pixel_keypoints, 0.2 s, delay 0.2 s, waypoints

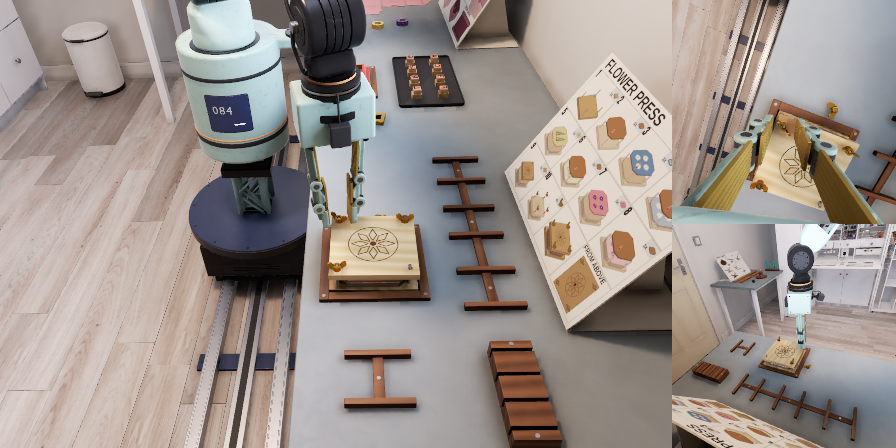R 4 -25 945, 5 75 66, 98 -17 13, 37. Base. Camera 674, -4 -75 -65

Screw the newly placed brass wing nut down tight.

R498394500492480502510476497 B500500500
